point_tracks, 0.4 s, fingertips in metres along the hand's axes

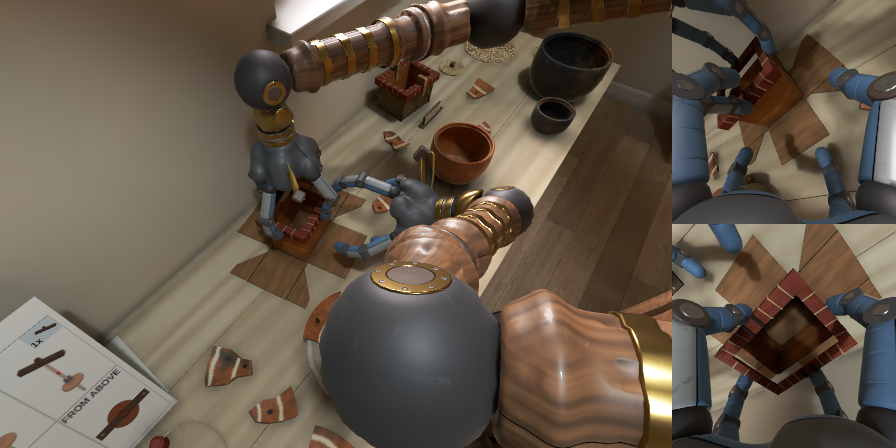R -81 -43 750, 8 58 81, -89 -32 32, 110, tips 0 -65 178, 78 0 179, -1 65 179, -79 0 179. L 50 -18 750, -75 0 66, 44 -75 49, 146, tips 0 83 179, 82 0 179, 0 -82 179, -83 0 179. Base. Camera 720, -2 -55 -83
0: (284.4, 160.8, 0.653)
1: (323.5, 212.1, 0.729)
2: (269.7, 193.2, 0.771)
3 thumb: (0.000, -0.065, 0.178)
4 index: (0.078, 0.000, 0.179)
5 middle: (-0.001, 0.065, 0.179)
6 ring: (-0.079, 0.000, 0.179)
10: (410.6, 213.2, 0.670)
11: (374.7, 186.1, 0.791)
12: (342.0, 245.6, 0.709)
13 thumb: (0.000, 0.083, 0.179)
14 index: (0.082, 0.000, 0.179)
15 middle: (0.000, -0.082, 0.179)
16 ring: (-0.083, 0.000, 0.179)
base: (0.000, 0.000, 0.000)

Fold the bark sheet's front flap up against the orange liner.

0: (274.0, 165.9, 0.678)
1: (317.8, 213.3, 0.740)
2: (273.8, 203.0, 0.793)
3 thumb: (0.000, -0.039, 0.172)
4 index: (0.032, 0.005, 0.170)
5 middle: (-0.001, 0.021, 0.165)
6 ring: (-0.033, 0.005, 0.171)
10: (398.0, 215.9, 0.692)
11: (366.7, 190.9, 0.816)
12: (333.6, 248.7, 0.734)
